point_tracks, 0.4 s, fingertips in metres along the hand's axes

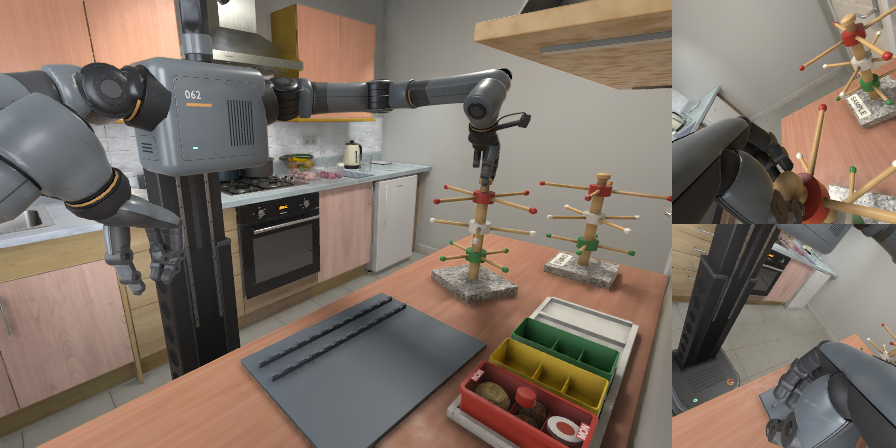R -264 76 481, -1 96 30, 29 -28 91, 22, tips 17 28 123, 25 67 125, 6 66 125, -13 40 66. L 403 -122 909, 2 94 33, -49 29 -82, 31, tips 17 -23 124, 26 -71 124, 6 -70 125, -13 -40 67. Base. Camera 474, 0 -95 -30
0: (133.9, 193.6, 0.446)
1: (136.1, 283.3, 0.462)
2: (159.6, 270.6, 0.500)
3 thumb: (0.017, 0.028, 0.123)
4 index: (0.025, 0.067, 0.125)
5 middle: (0.006, 0.066, 0.125)
6 ring: (-0.013, 0.040, 0.066)
10: (491.6, 131.1, 0.870)
11: (484.4, 179.2, 0.888)
12: (486.7, 175.7, 0.930)
13 thumb: (0.017, -0.023, 0.124)
14 index: (0.026, -0.071, 0.124)
15 middle: (0.006, -0.070, 0.125)
16 ring: (-0.013, -0.040, 0.067)
base: (0.000, 0.000, 0.000)

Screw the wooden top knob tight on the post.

0: (133.8, 193.7, 0.446)
1: (136.0, 283.4, 0.462)
2: (159.5, 270.7, 0.500)
3 thumb: (0.017, 0.027, 0.124)
10: (491.8, 131.1, 0.870)
11: (484.3, 178.5, 0.897)
12: (487.3, 176.4, 0.922)
13 thumb: (0.017, -0.028, 0.123)
14 index: (0.026, -0.066, 0.124)
15 middle: (0.006, -0.066, 0.124)
16 ring: (-0.013, -0.041, 0.066)
